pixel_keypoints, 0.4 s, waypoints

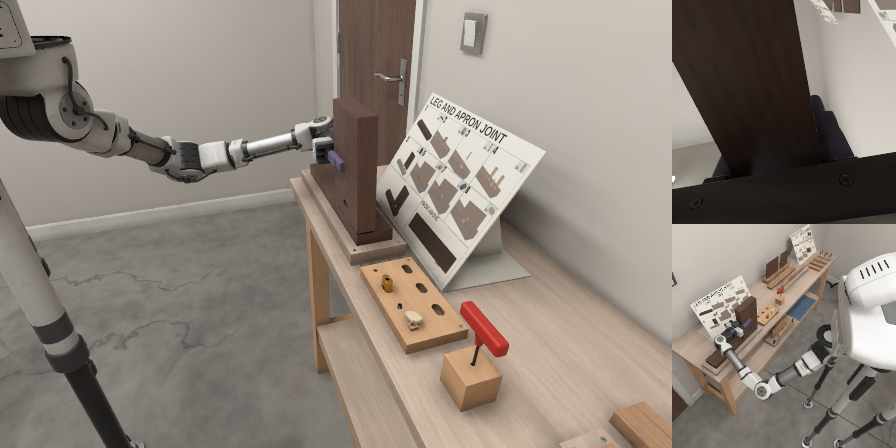R 34 -126 846, 30 48 -82, 95 -17 24, 40. Base. Camera 507, -2 -86 -52

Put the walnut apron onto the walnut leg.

R498383501505413502526408499 B500500500
